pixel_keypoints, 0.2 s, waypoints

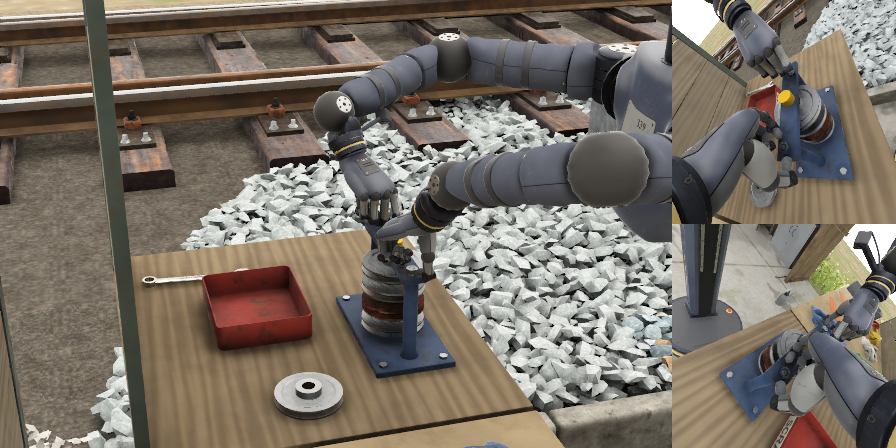R 75 6 1788, 1 90 43, 62 33 -71, 19, tips 17 23 106, 17 71 108, 6 43 74, -10 41 65, -22 40 58. L 121 83 1622, 1 91 42, 62 32 -71, 18, tips 17 -24 106, 17 -70 107, 6 -43 74, -10 -41 64, -22 -40 58. Base. Camera 929, -1 -91 -42

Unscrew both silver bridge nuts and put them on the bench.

R541411500537498500544509500t501500500i500501500m500500500r500499500l501500501 L574475500578583498565566503t500501500i501500500m500500500r500500501l500500500 B500500500
